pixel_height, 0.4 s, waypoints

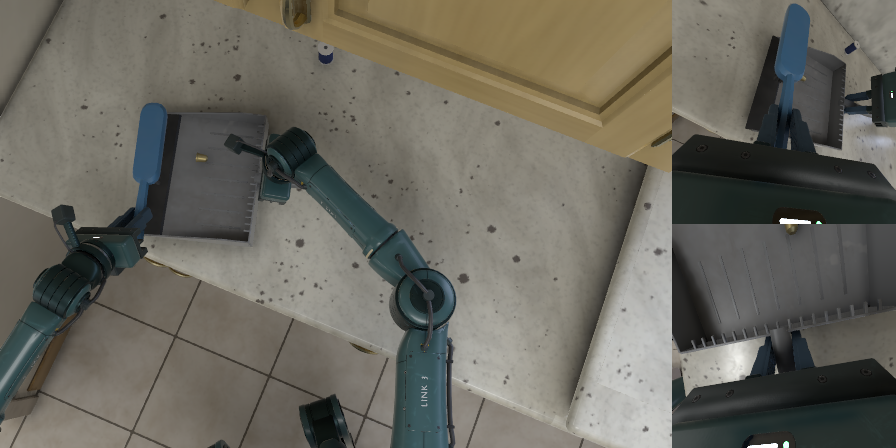R -119 1097 292, -28 96 3, 11 0 99, 22. L -330 1019 210, 27 69 67, 95 -30 -7, 18. Camera 1149, 1 98 19, 100 -1 0

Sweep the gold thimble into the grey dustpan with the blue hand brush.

R310184072501523503478 L159209131501480501482
